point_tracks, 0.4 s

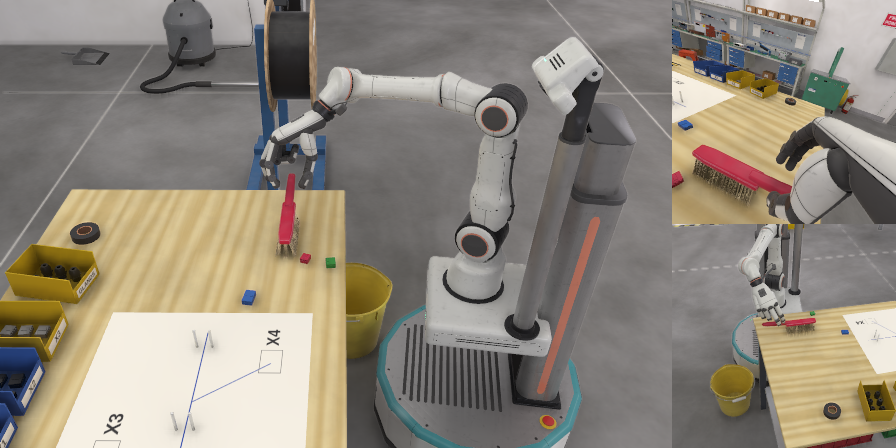R -123 -114 1600, -6 96 27, -100 -4 -8, 47, tips 22 34 176, 33 102 178, 9 102 177, -14 57 93, -30 55 84. Camera 1774, 0 -80 -60
0: (290.6, 135.1, 1.568)
1: (301.5, 180.7, 1.603)
2: (276.2, 179.6, 1.597)
3: (0.022, 0.034, 0.176)
4: (0.033, 0.102, 0.178)
5: (0.009, 0.102, 0.177)
6: (-0.014, 0.057, 0.093)
7: (-0.030, 0.055, 0.084)

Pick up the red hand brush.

0: (290.9, 148.2, 1.582)
1: (302.4, 193.2, 1.618)
2: (276.0, 192.1, 1.612)
3: (0.022, 0.031, 0.177)
4: (0.033, 0.103, 0.178)
5: (0.009, 0.103, 0.178)
7: (-0.030, 0.056, 0.084)
